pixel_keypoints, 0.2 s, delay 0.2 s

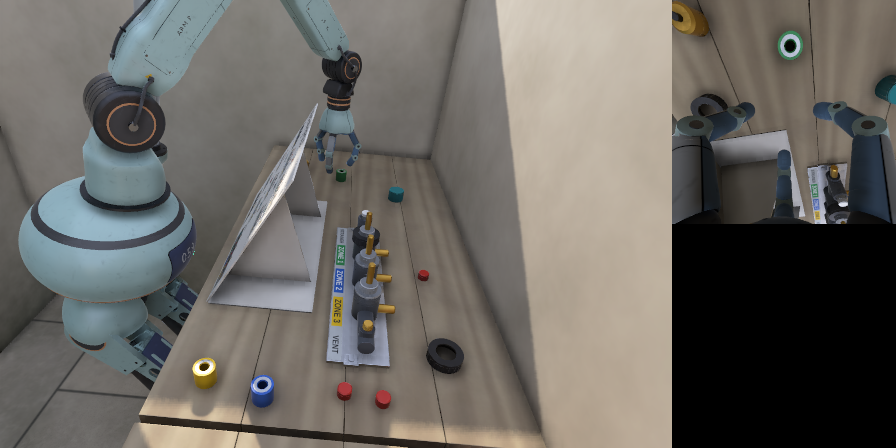R -6 -171 1078, -8 85 52, 72 41 -55, 75, tips 0 -45 146, 39 23 146, -40 23 146. Base. Camera 521, 8 -84 -53

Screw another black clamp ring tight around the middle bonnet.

R467351534451409515480417552t500500500i500500500m500500500
